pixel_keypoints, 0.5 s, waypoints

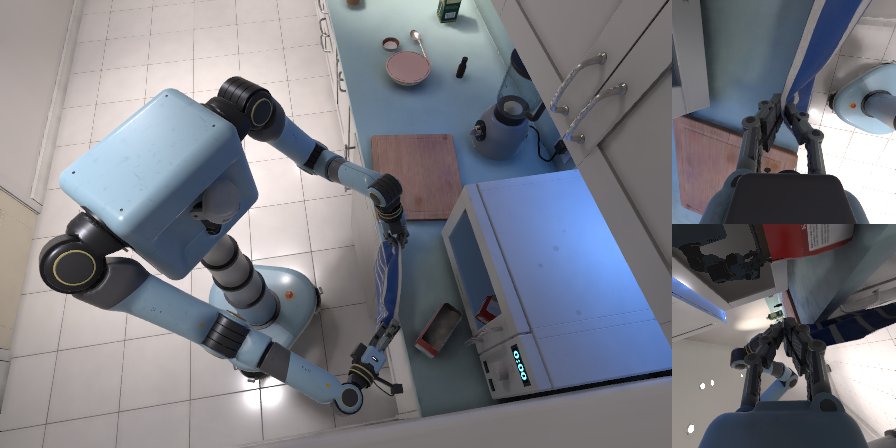R 151 261 1047, 56 -64 53, -28 45 85, 2. L 183 56 1183, 25 62 75, -95 31 7, 2. Camera 1147, -2 -45 -89

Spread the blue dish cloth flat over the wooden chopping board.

R541705493568651494565652488 L573502487576534495580531496
